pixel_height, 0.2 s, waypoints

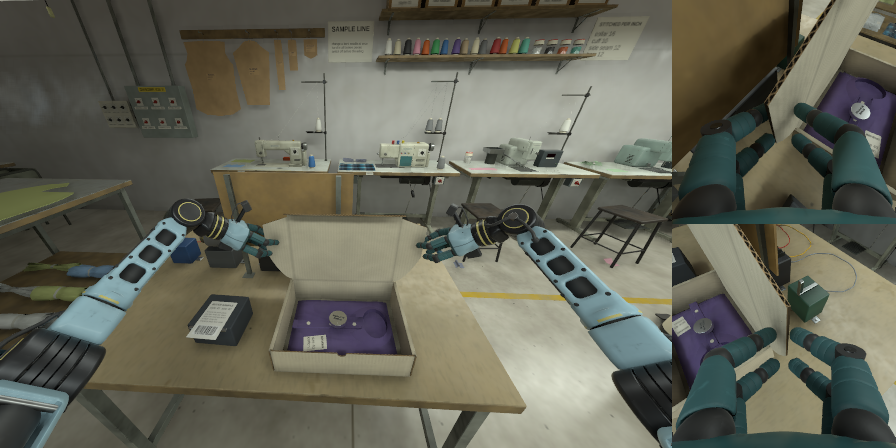R 253 361 522, -62 62 48, 61 0 79, 12, tips 19 -15 130, 19 13 130, -19 12 129, -19 -12 129. L -194 362 544, 67 62 42, 53 0 -85, 17, tips 19 17 131, 19 -17 131, -19 -18 131, -19 16 131. Base. Camera 581, 0 48 88, 100 0 0

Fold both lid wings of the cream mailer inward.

R424247221500500500502t500502501i500500502m500499502r500501502 L269243219500500500493t500495500i500505500m500500500r500496500 B500500500
